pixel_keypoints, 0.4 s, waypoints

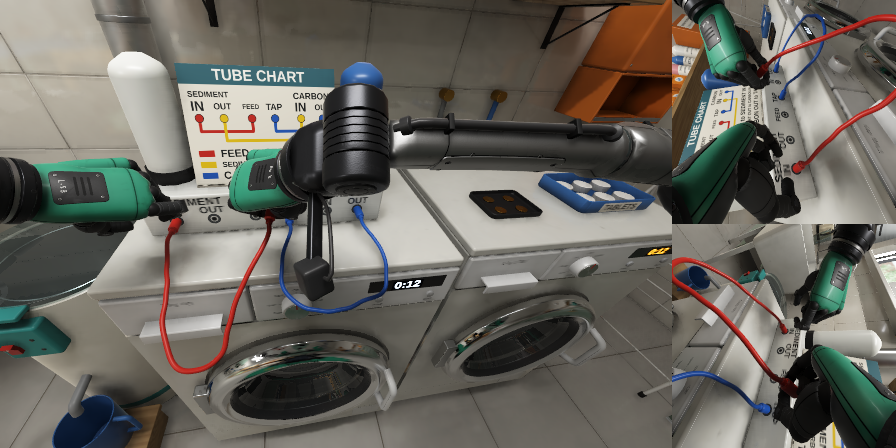R -90 -15 381, 0 22 98, -99 -13 3, 0, tips 17 40 107, 19 50 108, 7 45 62, -10 43 56, -22 42 51. L -271 -3 371, -26 22 94, -91 28 -32, 18, tips 17 -24 106, 17 -70 108, 6 -43 74, -10 -41 66, -21 -39 60. Base. Camera 320, 6 -78 -62

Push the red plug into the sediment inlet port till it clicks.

R485391566507476509496469526t501510495i502492494m500500500r500500500l500500500 L199411347232505335273482375t500501501i500499500m500500500r500500500l500500500 B500500500
